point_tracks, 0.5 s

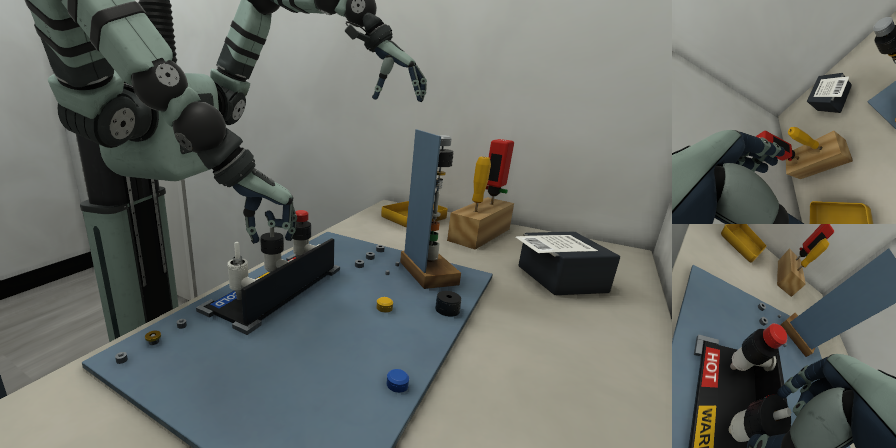R -105 19 653, -3 94 35, 97 -6 24, 27, tips 13 12 105, 13 66 105, 6 36 62, -8 34 55. L 138 -286 885, -3 94 34, -96 -12 25, 81, tips 13 10 103, 18 -89 104, 3 -89 105, -11 -90 102. Base. Camera 352, 2 -94 -34
0: (269.0, 162.3, 0.611)
1: (257.0, 235.3, 0.648)
2: (285.5, 233.4, 0.659)
3: (0.013, 0.012, 0.105)
4: (0.013, 0.066, 0.105)
5: (0.006, 0.036, 0.062)
6: (-0.008, 0.034, 0.055)
10: (401.2, 35.7, 0.844)
11: (374.5, 94.1, 0.897)
12: (419.6, 95.8, 0.873)
13: (0.013, 0.010, 0.103)
14: (0.018, -0.089, 0.104)
15: (0.003, -0.089, 0.105)
16: (-0.011, -0.090, 0.102)
base: (0.000, 0.000, 0.000)

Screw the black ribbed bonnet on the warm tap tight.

0: (268.0, 162.6, 0.610)
1: (264.7, 240.2, 0.630)
2: (276.2, 230.0, 0.673)
6: (-0.008, 0.033, 0.055)
10: (401.2, 35.8, 0.843)
11: (374.5, 94.2, 0.897)
12: (419.6, 95.9, 0.872)
